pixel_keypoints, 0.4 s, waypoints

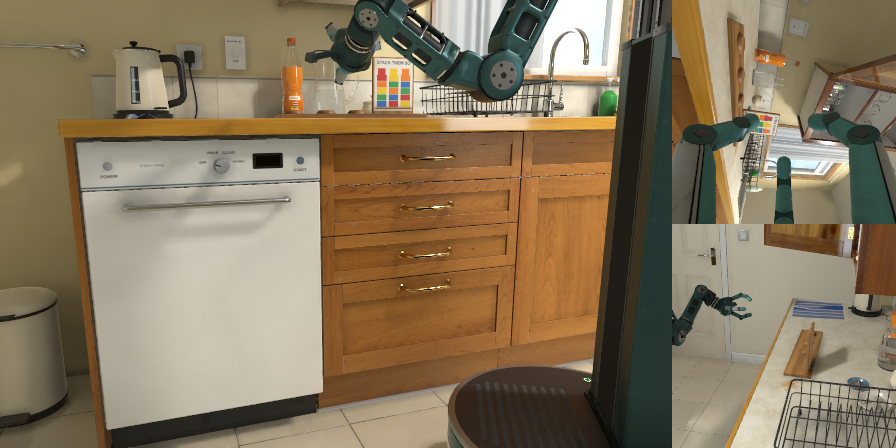R 24 -395 1164, -11 -27 96, 33 -92 -22, 65, tips 0 -41 152, 35 20 153, -35 20 153. Base. Camera 890, -1 -98 -19

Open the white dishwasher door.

R514241500500274501513216499t500500499i500500500m500500500 B595508596
